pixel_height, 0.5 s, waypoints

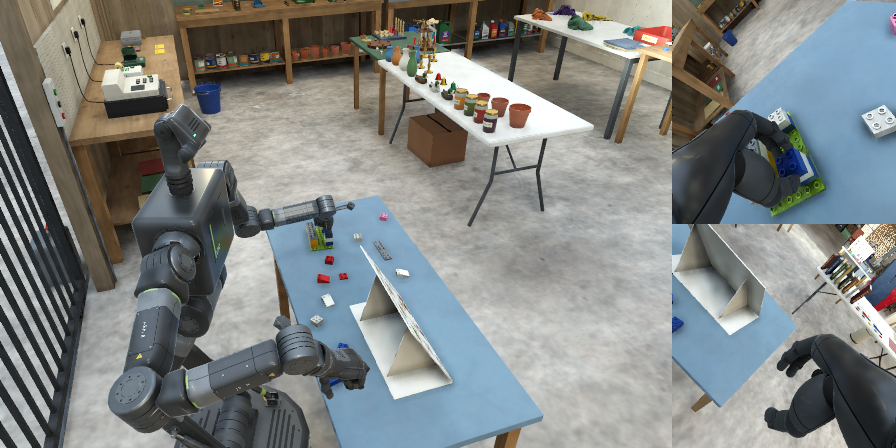R -9 893 698, 0 100 0, 84 0 54, 48, tips 14 15 124, 24 78 125, 6 78 125, -10 40 66, -22 39 60. L -64 1196 1715, 3 100 1, 19 0 -98, 25, tips 15 -27 124, 24 -67 125, 6 -67 124, -10 -43 56, -22 -41 51. Base. Camera 1260, -1 56 83, 100 3 0

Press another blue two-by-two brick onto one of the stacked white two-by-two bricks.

R342385367500500500501t500500500i500499500m500500500r500500500l500500500 L327230069500500500506t500503500i500497500m500497500r500501500l501501501 B500500500
